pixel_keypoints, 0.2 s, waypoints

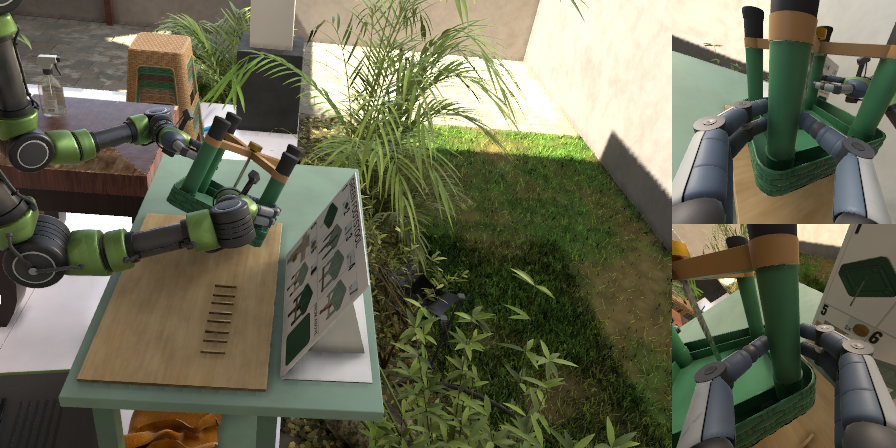R -163 -38 1407, 38 -1 92, 79 51 -33, 28, tips 0 -23 144, 12 23 146, -12 23 146. L -312 -155 1557, 82 49 -29, -35 3 -94, 28, tips 0 23 144, 12 -23 146, -12 -23 146. Base. Camera 950, 10 -82 -56

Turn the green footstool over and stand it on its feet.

R398437487419454487428467489t500531485i500476491m500475490 L348350503376387503382394494t500471486i500524491m500523491 B500500500
